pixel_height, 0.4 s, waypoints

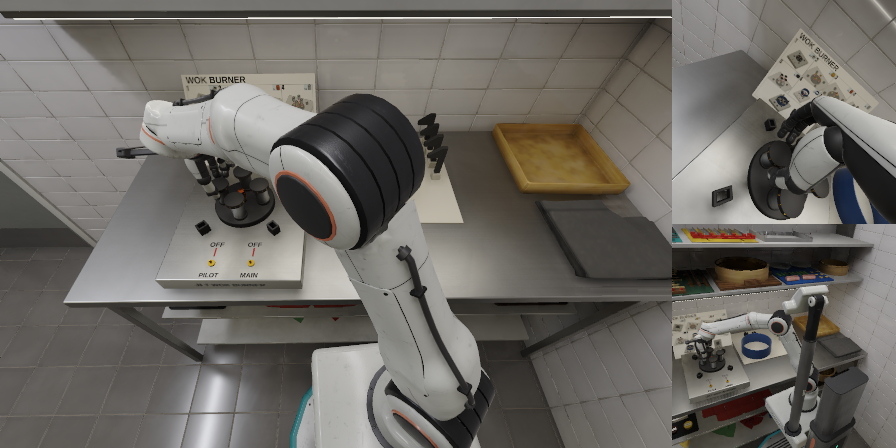R -319 559 568, -1 100 1, -10 -1 100, 60, tips 21 25 176, 34 107 178, 9 107 178, -14 58 86, -31 57 78. Base. Camera 711, 0 80 61, 100 0 0

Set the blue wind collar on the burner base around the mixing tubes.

R216181154t500500500i500501500m500500500r500498506l501499506 B500500500
